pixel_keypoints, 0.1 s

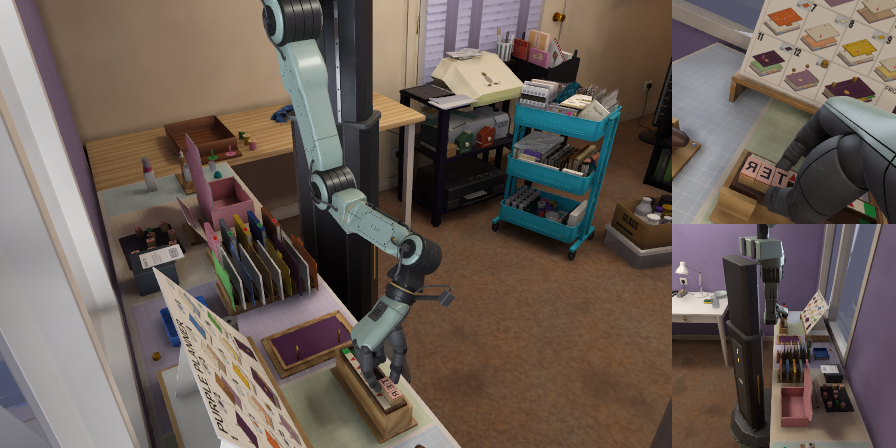R 97 312 1005, 15 95 28, -90 24 -36, 8, tips 20 36 148, 21 74 150, 8 54 76, -13 52 67. Base. Camera 888, -4 -85 -52

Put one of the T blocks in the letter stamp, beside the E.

R540651500554726501540735499t500498500i500501500m500500500r500500500 B500500500
